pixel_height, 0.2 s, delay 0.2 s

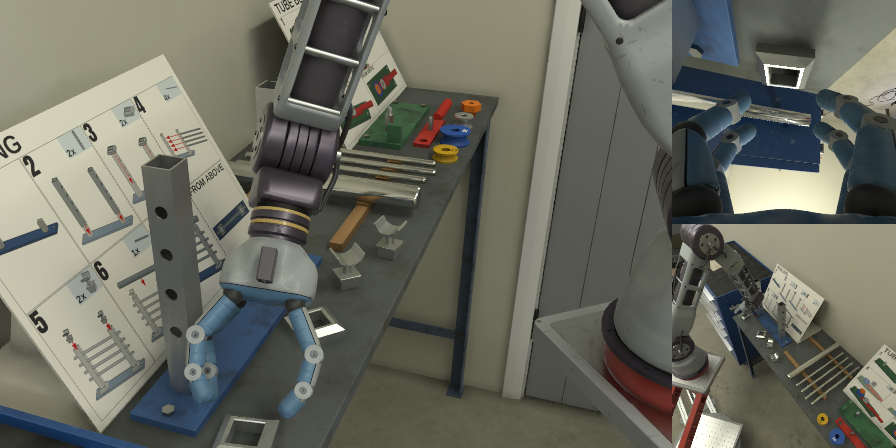R -83 475 542, -16 75 -65, 99 12 -10, 62, tips 18 -39 147, 18 39 147, -18 39 147, -18 -39 147. Base. Camera 539, 0 47 88, 100 0 0

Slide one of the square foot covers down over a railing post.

R240404061496506487501t500500500i500501500m500501500r500499500 B500500500
